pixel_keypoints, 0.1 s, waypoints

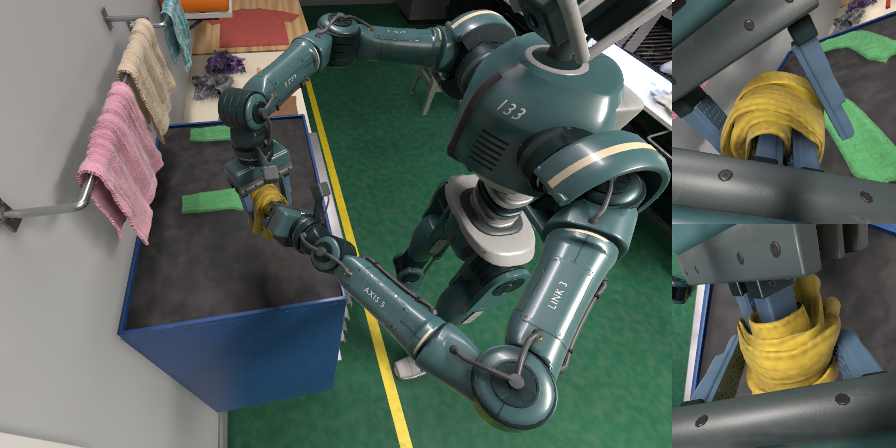R -133 -33 684, 7 72 69, -76 49 -43, 70. L -141 -51 682, -66 -50 56, 58 13 80, 4. Base. Camera 1639, 4 -62 -79

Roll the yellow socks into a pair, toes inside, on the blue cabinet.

R420399500451460498416489502 L465506500433463496426460504 B499499499
